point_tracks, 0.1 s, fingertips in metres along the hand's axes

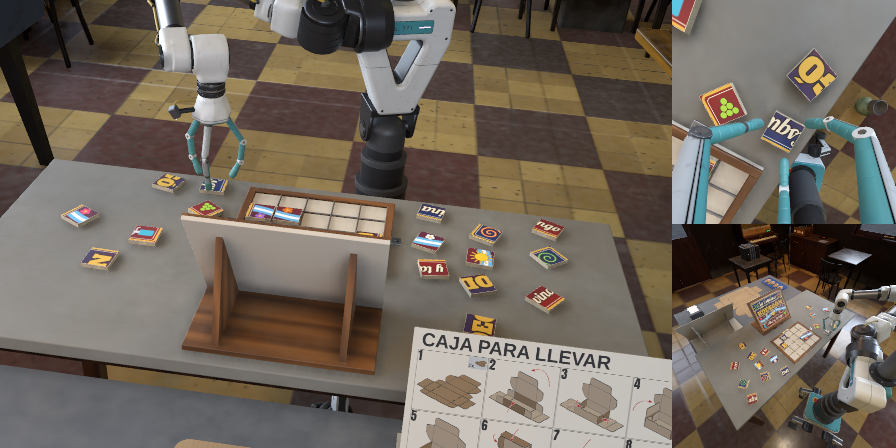R -278 -108 1805, -6 84 54, 11 -53 84, 72, tips 0 -42 200, 36 21 199, -37 22 200. Base. Camera 936, 6 -84 -54
0: (211.2, 127.2, 1.740)
1: (207.5, 185.2, 1.766)
2: (217.1, 165.5, 1.844)
3 thumb: (0.000, -0.042, 0.200)
4 index: (0.036, 0.021, 0.199)
5 middle: (-0.037, 0.022, 0.200)
base: (0.000, 0.000, 0.000)

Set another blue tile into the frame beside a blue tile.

0: (212.1, 134.2, 1.748)
1: (208.8, 191.4, 1.776)
2: (217.5, 172.3, 1.850)
3 thumb: (0.000, -0.039, 0.200)
4 index: (0.034, 0.019, 0.199)
5 middle: (-0.035, 0.020, 0.200)
